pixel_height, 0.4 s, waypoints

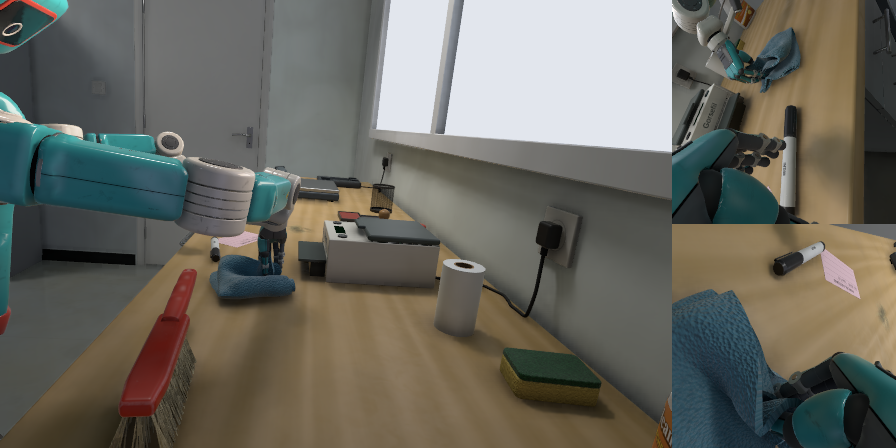R -104 262 721, 5 98 -21, -24 22 95, 2, tips 10 22 83, 14 34 83, 3 33 83, -10 31 81, -18 30 72. L -305 225 895, 0 100 0, -83 0 56, 63, tips 10 8 81, 14 -68 82, 3 -70 83, -9 -70 81, -18 -67 68. Camera 287, 2 22 97, 100 -9 0

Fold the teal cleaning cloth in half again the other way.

R264269025500500500498t509546461i496472481m501487492r504492495l500501500 L186218063500499500500t500499500i500499500m500500500r500500500l500500500
